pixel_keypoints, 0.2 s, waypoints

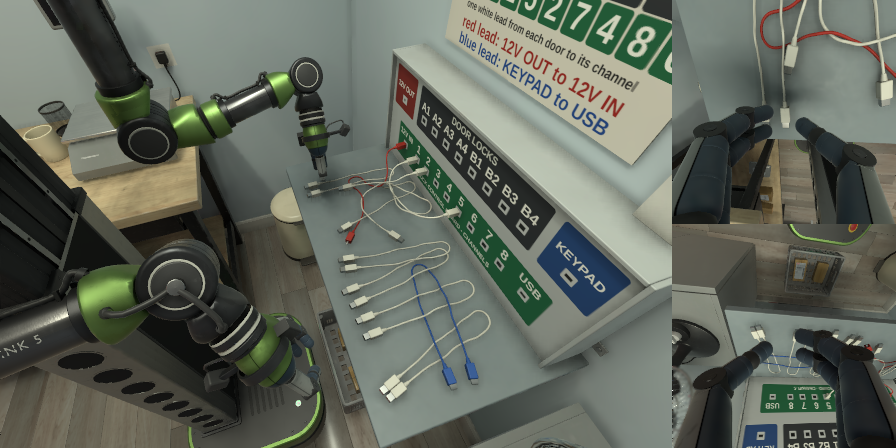R -44 200 476, 37 45 82, -50 -65 58, 23, tips 0 -21 146, 12 20 147, -12 20 147. L -39 -145 858, 8 54 84, 19 82 -55, 23, tips 0 21 145, 12 -19 146, -12 -20 146. Base. Camera 657, -5 -64 -76

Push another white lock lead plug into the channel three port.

R425683500477720497463678503t500500500i500500500m500500500 L482381558481441543477429539t500500500i500500500m500500500 B500500500
